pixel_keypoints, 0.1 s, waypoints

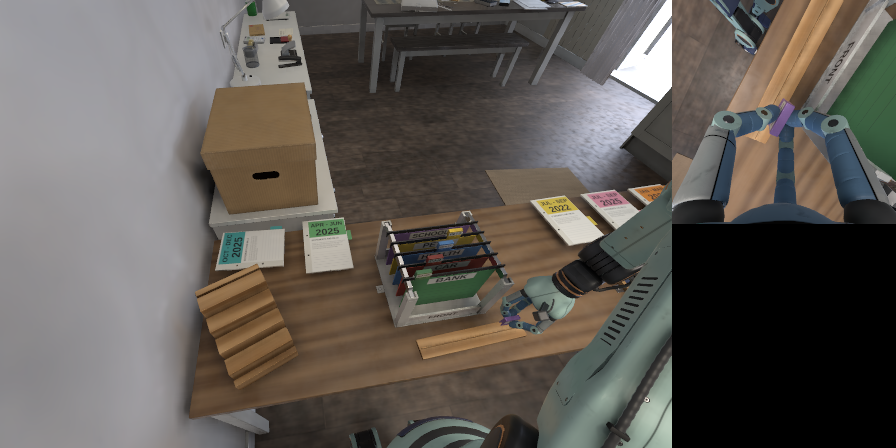R 426 228 698, -33 66 68, -21 -75 63, 4, tips 0 -13 145, 5 7 143, -6 7 143. Base. Camera 1538, 0 -64 -77

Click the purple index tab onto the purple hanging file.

R725567434685622432675598450t500525483i476483477m524483478 B500500500
